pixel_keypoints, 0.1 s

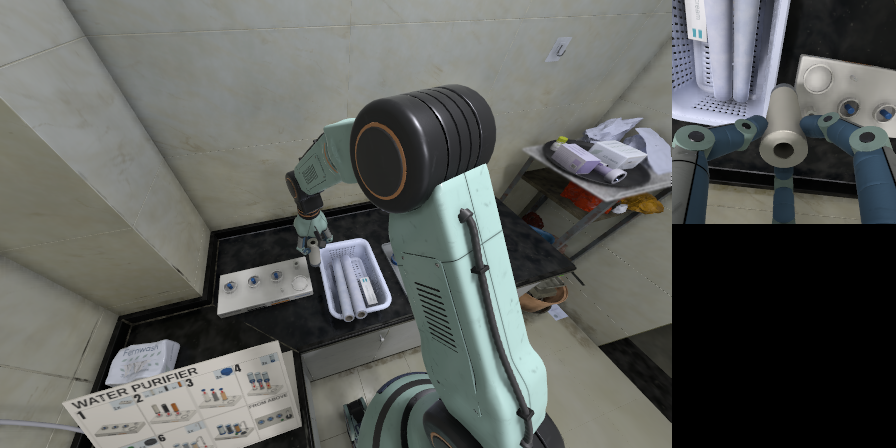R -74 67 721, -1 66 75, -100 -8 6, 31, tips 0 -24 146, 21 12 146, -20 11 146. Base. Head -16 48. Camera 827, 0 -67 -74

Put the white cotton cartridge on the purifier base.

R452499507463535508451535503t500513495i484490492m517490491 B500500500
